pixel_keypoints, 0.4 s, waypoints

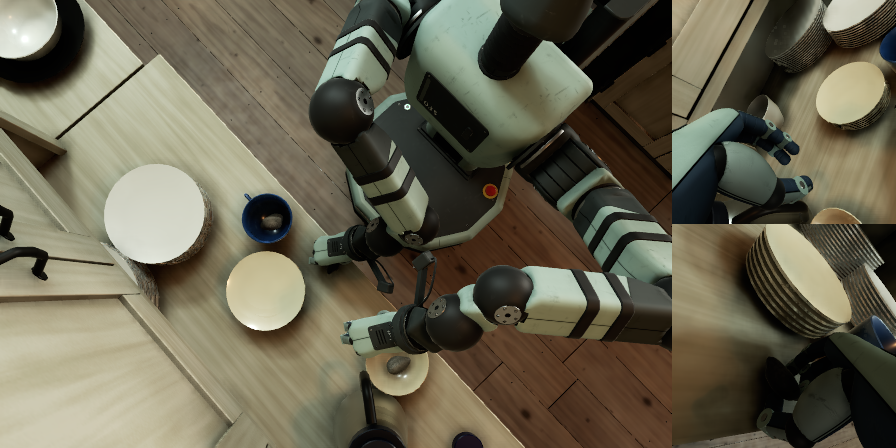R -9 73 1049, 1 20 98, -100 6 0, 7, tips 15 25 90, 15 51 90, 5 38 54, -8 36 49. L 49 158 811, 0 12 99, 95 -30 4, 22, tips 13 -22 105, 20 -56 106, 5 -57 106, -8 -34 55. Camera 1048, -1 -13 -99

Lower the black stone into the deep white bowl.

R493539490500552491489552491t500501499i500498500m500499502r500499501 L536658500545642500517655499t500500500i500500500r500500500
